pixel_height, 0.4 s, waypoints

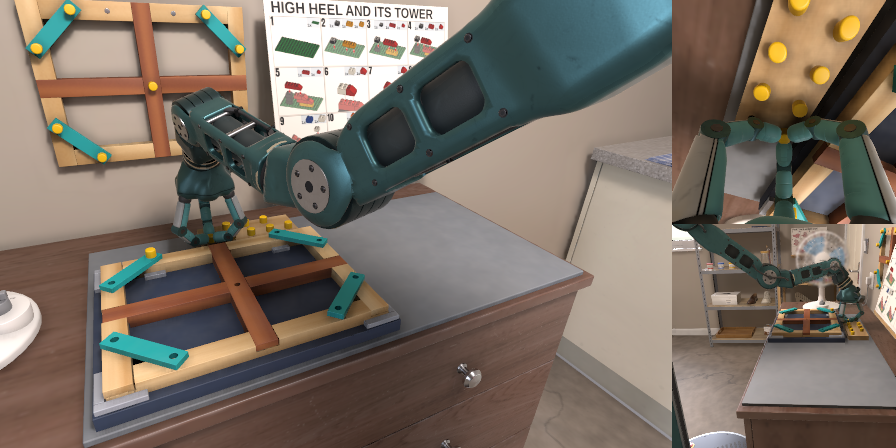R -208 357 648, -1 100 0, 38 0 -92, 10, tips 0 -13 135, 12 7 136, -12 7 136. Base. Camera 386, 1 44 90, 100 -3 0

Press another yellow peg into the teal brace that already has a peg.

R210240028499500499490t500513490i481489484m518490484 B500500500
